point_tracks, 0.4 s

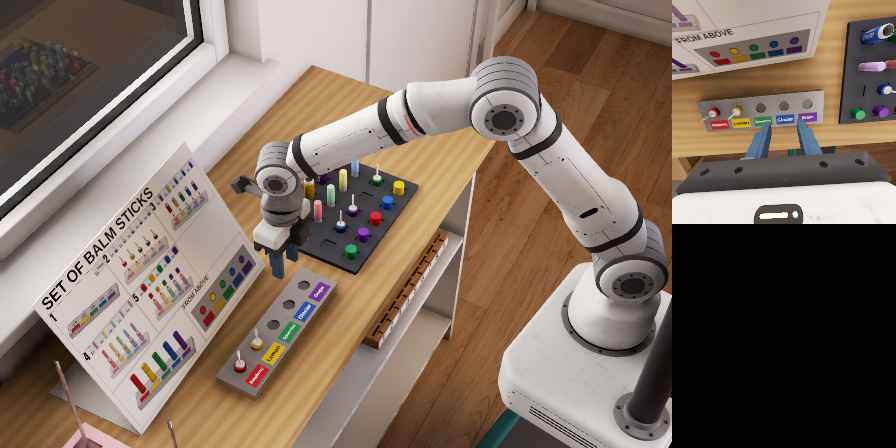R -90 69 1624, 0 70 71, 49 -62 61, 36. Camera 2148, 0 -70 -72
0: (281.0, 213.8, 1.538)
1: (275.7, 272.4, 1.607)
2: (292.5, 251.8, 1.641)

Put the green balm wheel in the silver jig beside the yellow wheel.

0: (310.7, 176.6, 1.601)
1: (304.5, 234.4, 1.670)
2: (320.1, 215.2, 1.703)
